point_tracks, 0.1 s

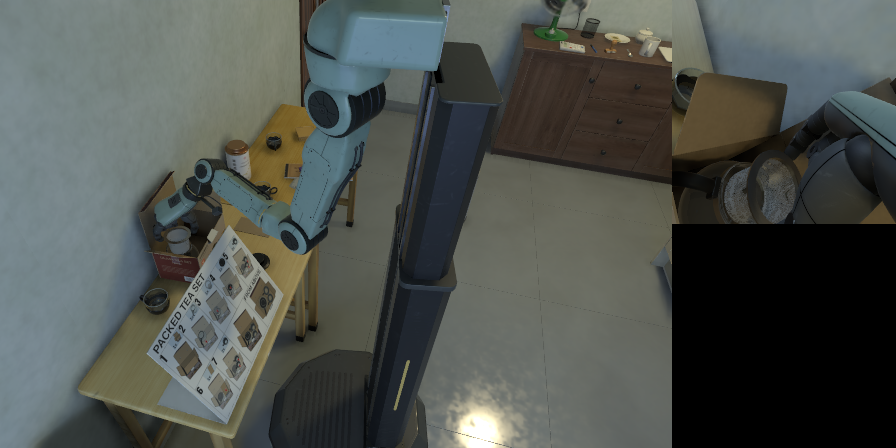R -490 30 1411, -17 57 80, -90 25 -37, 54, tips 19 4 148, 19 103 150, 8 53 80, -13 50 71. Base. Camera 1881, 4 -73 -68
0: (170.6, 209.6, 1.314)
1: (187.6, 229.8, 1.424)
2: (162.7, 236.0, 1.397)
3: (0.019, 0.004, 0.148)
4: (0.019, 0.103, 0.150)
5: (0.008, 0.053, 0.080)
6: (-0.013, 0.050, 0.071)
base: (0.000, 0.000, 0.000)

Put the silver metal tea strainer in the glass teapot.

0: (171.4, 214.6, 1.327)
1: (185.6, 234.7, 1.435)
2: (165.8, 239.7, 1.413)
3: (0.019, 0.010, 0.149)
4: (0.019, 0.097, 0.150)
5: (0.008, 0.053, 0.081)
